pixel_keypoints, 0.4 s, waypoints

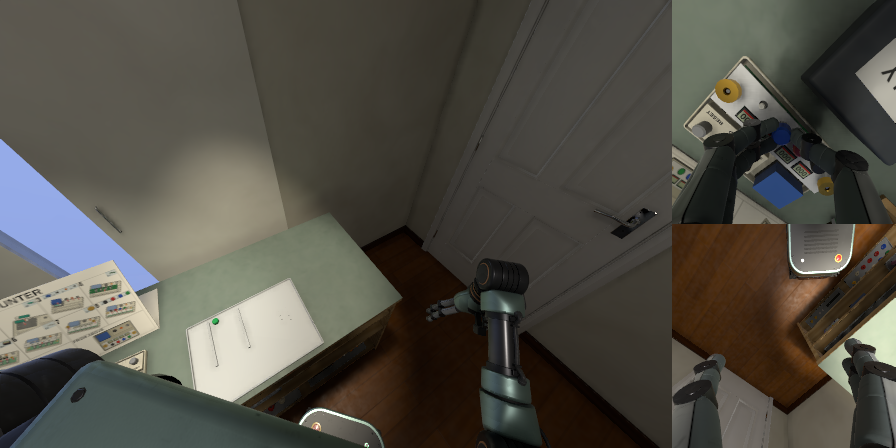R 347 274 640, 0 70 72, -97 -17 16, 126, tips 0 -75 146, 12 74 147, -12 74 147. L -694 519 638, 0 66 75, -30 72 -63, 11, tips 0 14 145, 12 -14 146, -12 -14 146. Base. Head 14 46. Camera 1664, 0 -69 -72

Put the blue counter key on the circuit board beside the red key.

R638613500647650500593632500 L221767513257777517264763506t500484493i500513495m500515494 B500500500
